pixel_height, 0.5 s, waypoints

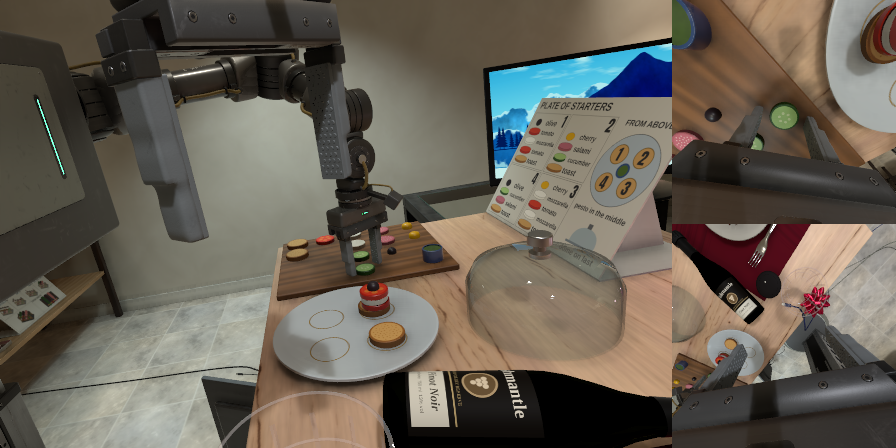R -44 43 236, 0 100 0, -61 0 -80, 110. L 6 318 738, 0 100 0, -79 0 -62, 58. Base. Camera 349, -5 30 95, 99 15 0

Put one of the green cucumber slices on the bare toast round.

R272182305 L363264027500500500476 B500500500
